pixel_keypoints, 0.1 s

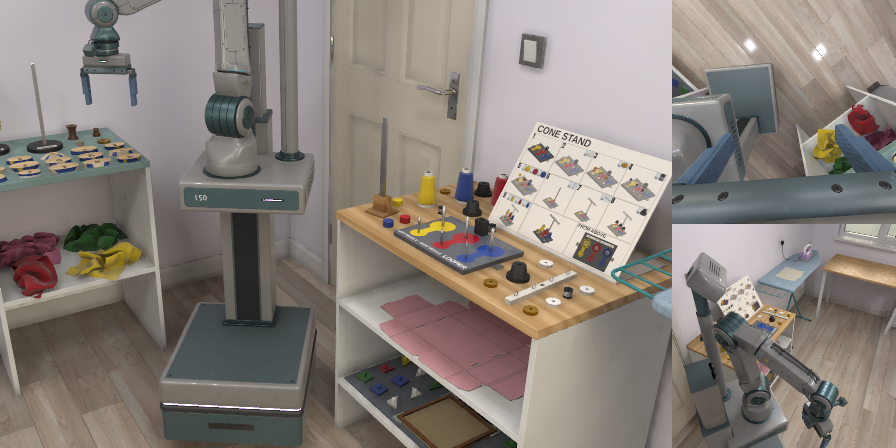R -592 -325 1895, -1 92 39, -100 -4 5, 110. Base. Camera 1524, 1 -92 -39

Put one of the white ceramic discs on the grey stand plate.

R271246500 B561500494
